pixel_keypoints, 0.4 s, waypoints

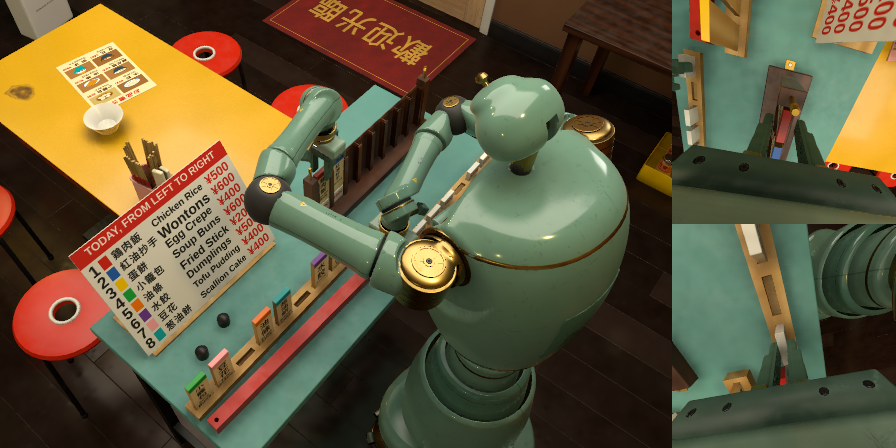R 130 83 1524, 0 60 80, 76 52 -38, 11. L -36 -128 1507, -2 60 80, -78 -51 37, 31. Base. Camera 2119, 1 -60 -80

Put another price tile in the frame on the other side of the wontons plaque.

R558491485551532485557540487 L487357484478405485495420485 B500500500
